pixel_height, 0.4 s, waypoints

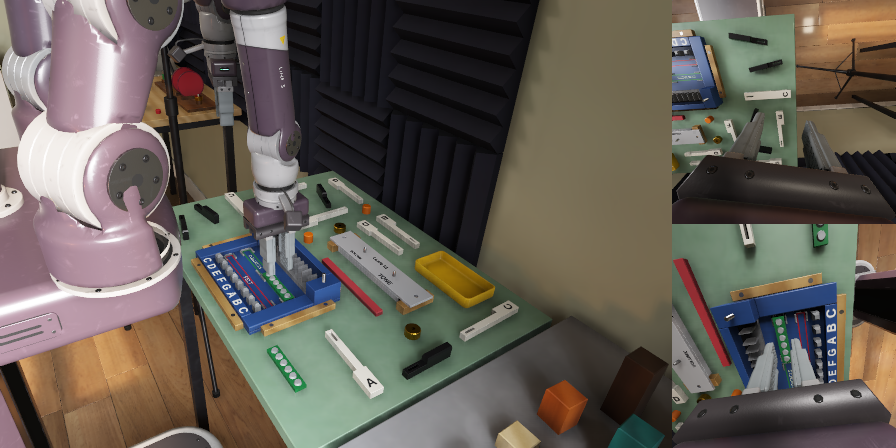R -77 475 673, 1 100 0, -84 1 -55, 22. L -225 332 1015, -1 100 0, -32 0 95, 54. Base. Camera 541, 2 50 86, 100 -5 0

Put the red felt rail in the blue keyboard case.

R284304078499500500510 L261155164500554500465 B500500500
